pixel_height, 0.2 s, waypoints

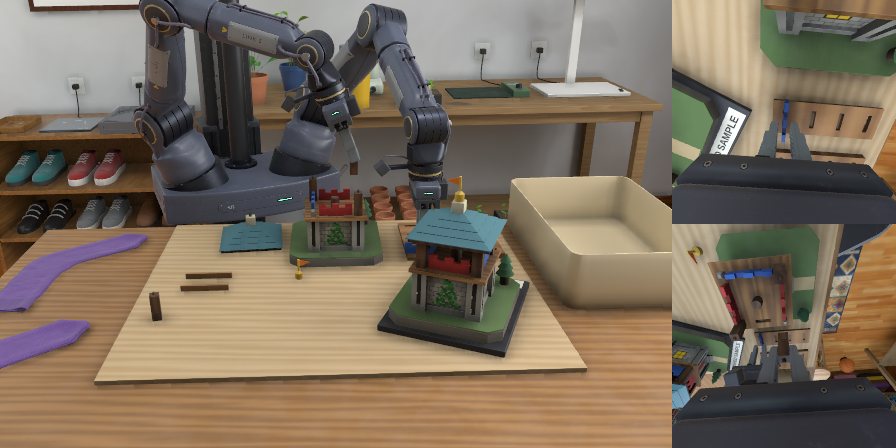R 29 380 1284, 34 94 1, -4 0 100, 15. L 167 527 1208, 0 100 0, -2 0 100, 16. Base. Camera 588, -1 38 92, 100 2 0

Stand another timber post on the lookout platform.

R354158196500499500485 L421232061 B500500500
